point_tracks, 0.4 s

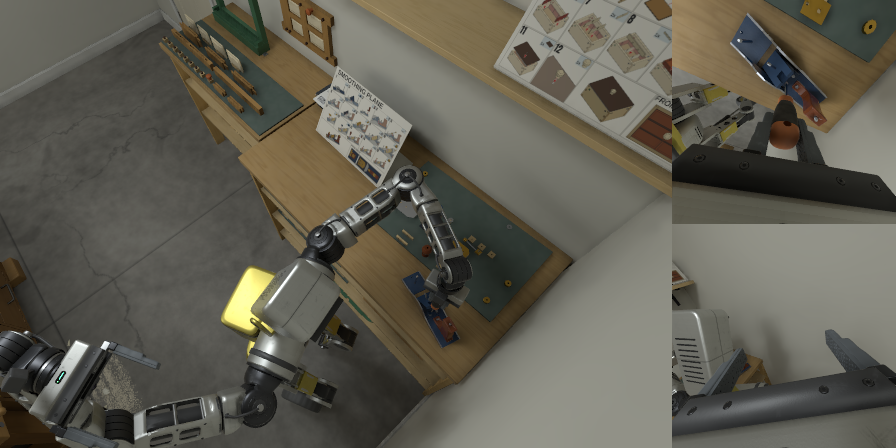R -322 281 602, 93 36 1, -31 82 -48, 110. L 304 230 1140, 0 54 84, 81 49 -31, 31. Base. Camera 1321, -7 -46 -88
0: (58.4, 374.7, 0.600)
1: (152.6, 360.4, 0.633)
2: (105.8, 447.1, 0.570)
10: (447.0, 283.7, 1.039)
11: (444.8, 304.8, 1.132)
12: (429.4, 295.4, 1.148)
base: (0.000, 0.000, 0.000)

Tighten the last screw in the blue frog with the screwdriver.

0: (58.8, 374.6, 0.600)
1: (153.0, 360.3, 0.633)
2: (106.2, 447.0, 0.570)
10: (448.7, 287.5, 1.038)
11: (437.1, 303.4, 1.140)
12: (435.8, 296.7, 1.149)
